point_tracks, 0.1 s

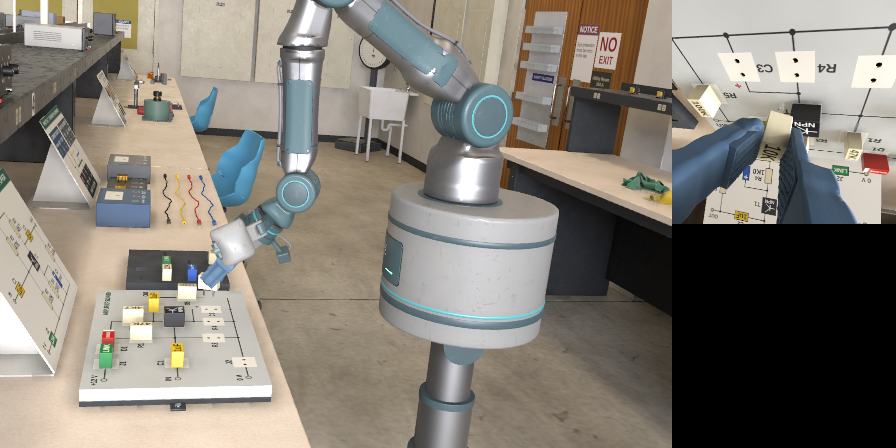R -240 104 1449, -69 67 26, -14 23 -96, 19. Base. Camera 597, 9 -97 -24
0: (251.3, 235.3, 1.417)
1: (212.7, 274.2, 1.467)
2: (206.8, 280.2, 1.430)
base: (0.000, 0.000, 0.000)

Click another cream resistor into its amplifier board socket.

0: (259.0, 247.2, 1.382)
1: (214.9, 291.5, 1.405)
2: (214.3, 295.1, 1.386)
